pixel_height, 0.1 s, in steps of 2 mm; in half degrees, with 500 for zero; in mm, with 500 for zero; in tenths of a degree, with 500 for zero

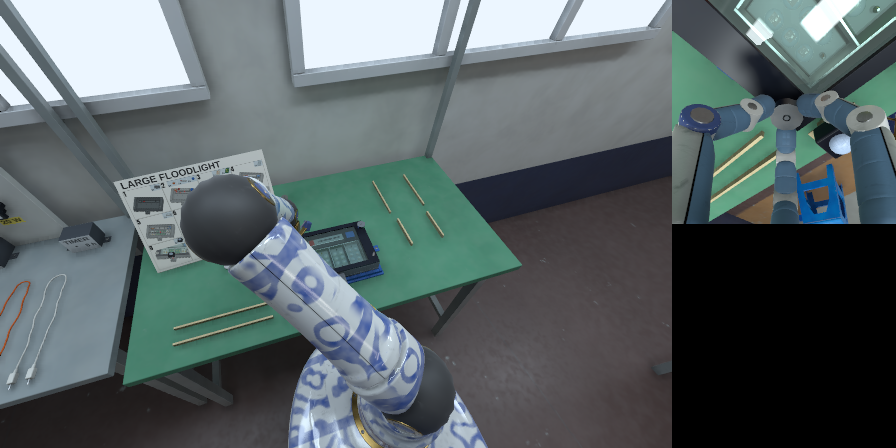R -123 722 422, -1 100 1, 52 2 -85, 21, tips 0 -17 146, 16 11 146, -15 11 146. Base. Camera 1605, 0 77 64, 100 0 0

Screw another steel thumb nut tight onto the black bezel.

R292270443500510500485t500508496i487491493m512490493 B500500500
